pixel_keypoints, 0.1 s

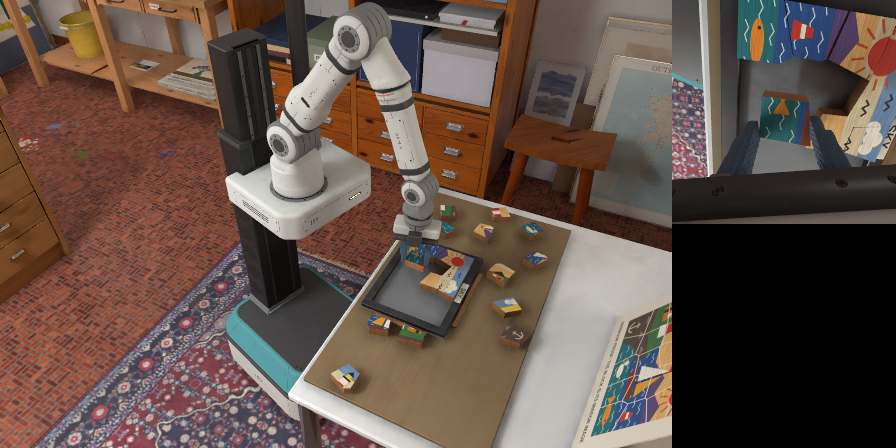R 204 88 1425, 4 77 64, 96 15 -24, 48. Base. Camera 1078, -4 -76 -65

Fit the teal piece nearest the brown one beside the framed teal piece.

R574487518562537516583543518 B500500500
